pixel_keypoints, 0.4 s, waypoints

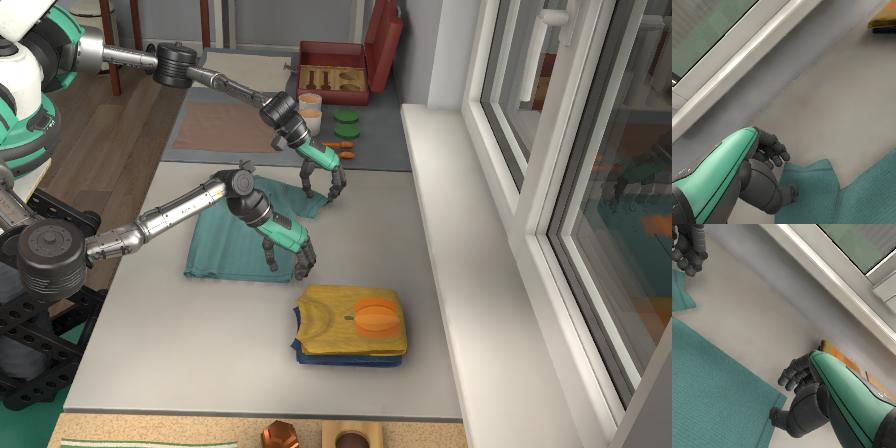R -97 83 1313, -9 81 58, 100 5 8, 32, tips 15 23 124, 21 70 126, 4 70 126, -12 71 122, -28 73 109. L -35 -69 1528, -6 81 58, -99 -10 3, 32, tips 15 -24 124, 21 -71 125, 4 -70 125, -13 -71 122, -28 -73 109. Base. Camera 870, 6 -81 -58

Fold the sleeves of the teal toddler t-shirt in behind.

R453496507437568507463570507t500500500i500500500m500500500r500500500l500500500 L486395506472460506494464506t500500500i500500500m500500500r500499500l500500500 B500500500
